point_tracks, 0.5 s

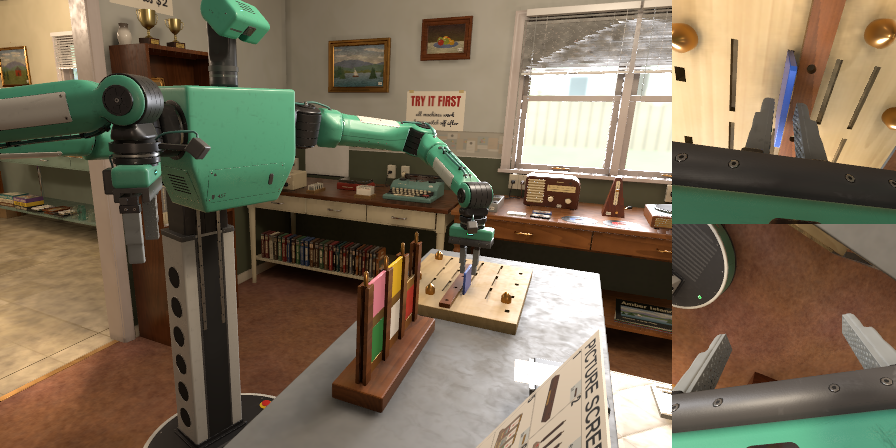R -290 28 702, -1 97 25, 20 25 -95, 110. L 366 125 1279, -1 97 25, -89 -13 44, 20. Base. Camera 527, 1 -97 -25
0: (136.2, 162.3, 0.672)
1: (151.5, 230.2, 0.764)
2: (134.9, 254.8, 0.640)
10: (471.1, 226.4, 1.249)
11: (460.0, 267.1, 1.288)
12: (474.6, 269.5, 1.270)
base: (0.000, 0.000, 0.000)

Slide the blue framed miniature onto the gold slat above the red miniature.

0: (136.1, 162.3, 0.672)
1: (151.4, 230.1, 0.764)
2: (134.9, 254.8, 0.640)
10: (471.1, 223.1, 1.247)
11: (463.9, 264.6, 1.281)
12: (471.3, 265.8, 1.272)
